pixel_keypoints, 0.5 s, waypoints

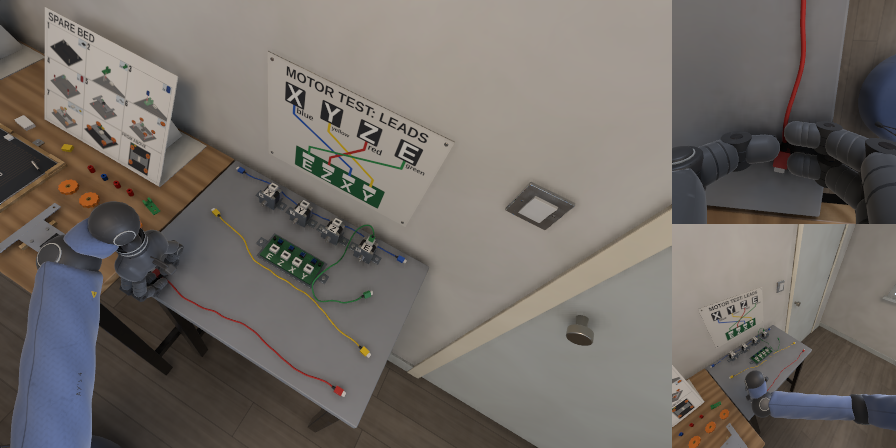R -411 125 850, -12 48 87, -51 72 -46, 5, tips 0 -16 158, 15 9 159, -15 14 160. Base. Camera 838, 15 -53 -83

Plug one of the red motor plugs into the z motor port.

R306543485328569486322579490t500505498i500497499m500495499 B500500500
